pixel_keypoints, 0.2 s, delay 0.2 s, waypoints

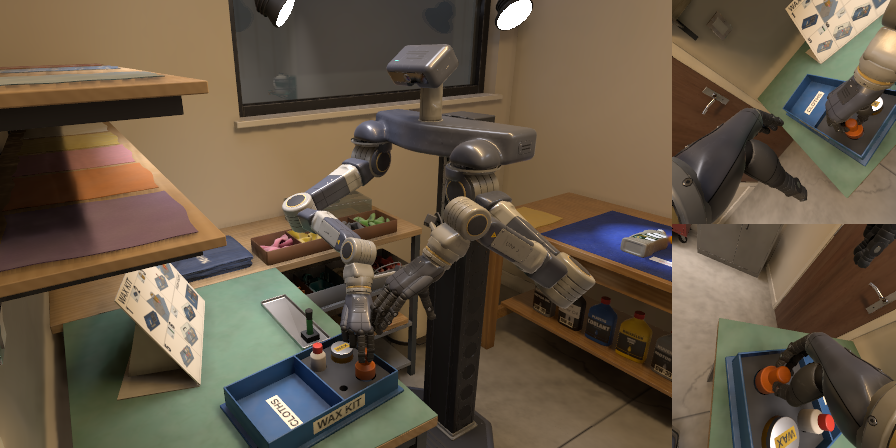R 70 302 1107, 3 94 35, -5 35 -93, 19, tips 14 29 124, 24 63 125, 5 64 125, -11 43 56, -22 42 51. L 136 189 944, 3 94 35, 98 -10 20, 96, tips 15 12 123, 21 -106 124, 4 -106 125, -13 -107 122, -28 -104 102. Base. Camera 1576, -3 -94 -35

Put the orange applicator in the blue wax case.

R528625501528686495529696508t501516496i499491497m500492497r500500500l501499501 L568558500593633500539645500 B500500500
